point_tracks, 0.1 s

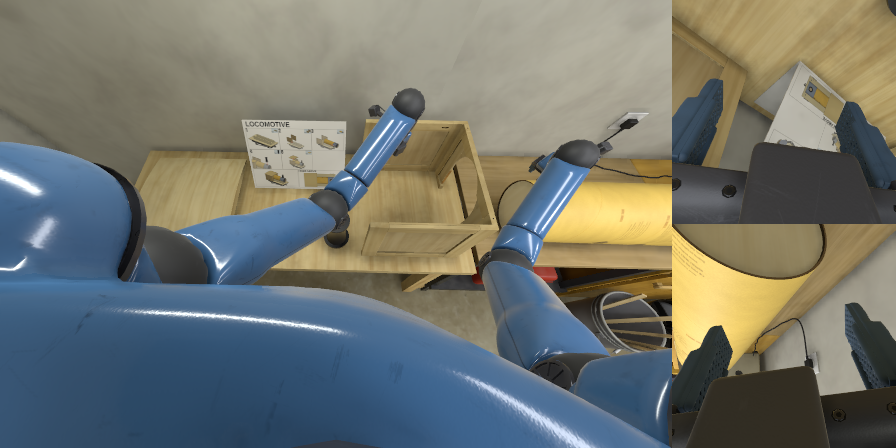R 663 -139 739, 49 7 87, -52 -78 36, 94. L 154 -219 779, -9 28 95, -86 47 -22, 94. Base. Camera 1748, 0 -42 -91
0: (559.8, 167.9, 0.635)
1: (562.7, 191.9, 0.719)
2: (532.2, 165.9, 0.760)
10: (393.4, 132.8, 0.665)
11: (367.3, 163.6, 0.767)
12: (395.5, 149.5, 0.792)
base: (0.000, 0.000, 0.000)

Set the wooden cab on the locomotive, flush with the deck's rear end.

0: (560.3, 168.3, 0.635)
1: (563.1, 192.2, 0.719)
2: (532.5, 166.2, 0.760)
10: (394.0, 133.0, 0.664)
11: (367.8, 163.7, 0.766)
12: (396.0, 149.6, 0.791)
base: (-0.009, -0.022, 0.040)
